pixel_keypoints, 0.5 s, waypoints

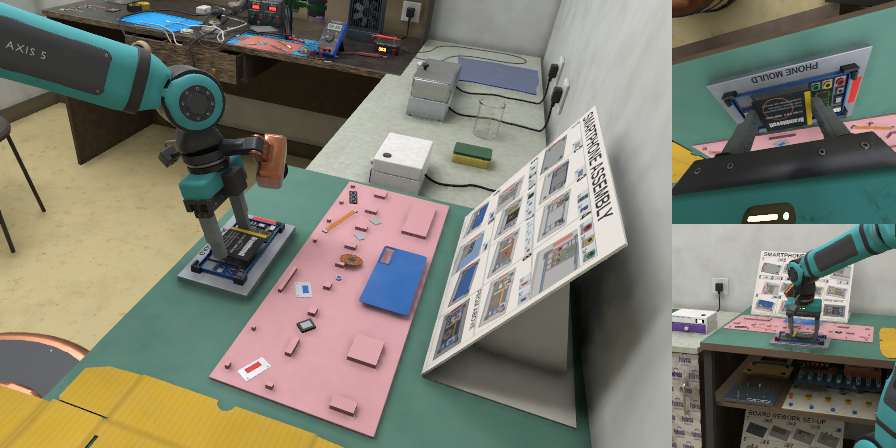R -166 18 814, 17 86 48, 29 -51 81, 73. Camera 523, 9 -83 -55

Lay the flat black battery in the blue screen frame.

R374423508383547510407503505
